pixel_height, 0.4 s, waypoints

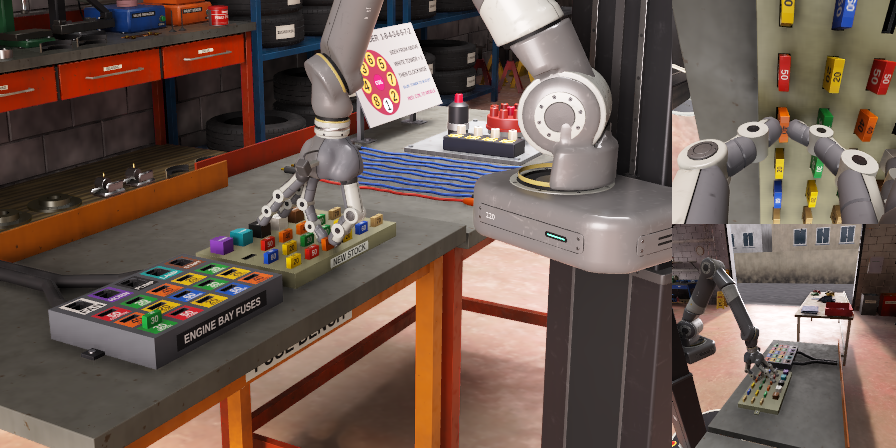R -22 535 1711, -5 100 3, -84 -6 54, 4, tips 0 -14 176, 30 118 162, 0 13 178, -30 118 163. Base. Camera 563, 0 29 96, 100 2 0

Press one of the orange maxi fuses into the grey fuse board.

R325213063500500500496t500512495i500487508m500482492r500487508 B500500500
